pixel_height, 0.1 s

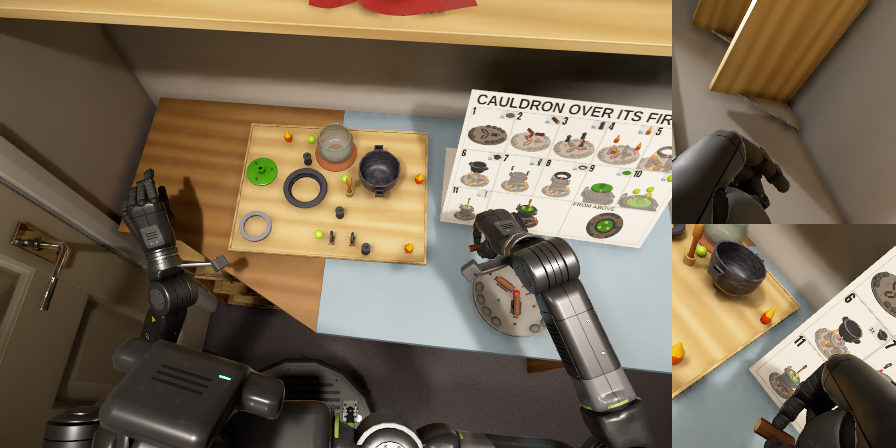R 249 840 290, 0 100 0, -18 0 98, 2, tips 15 34 124, 16 57 126, 7 45 63, -11 43 56, -22 42 51. L -388 773 405, -25 24 94, 9 97 -23, 22, tips 15 -21 124, 15 -72 125, 7 -43 74, -10 -40 66, -22 -39 60. Base. Camera 927, -4 93 37, 100 4 0

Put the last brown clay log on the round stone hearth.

R505259079500494500498t501512497i501489496m500500500r500500500l501499501 L155182154500500500501t500499500i500500500m500500500r500500499l501500499 B500500500
